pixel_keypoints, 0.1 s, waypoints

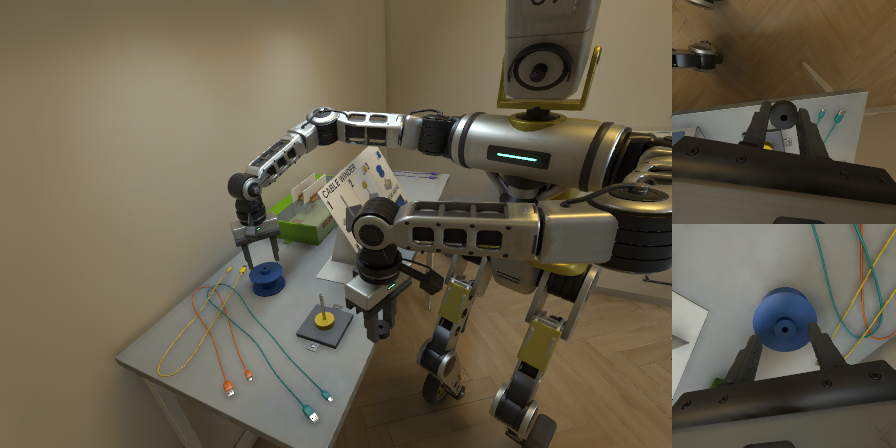R -191 95 864, 10 87 49, -91 28 -31, 58. L 78 180 569, 9 87 49, -72 40 -57, 32. Base. Camera 575, -10 -87 -49

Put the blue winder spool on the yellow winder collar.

R418505513442556511413570512 L542571500536664505551643495 B500500500
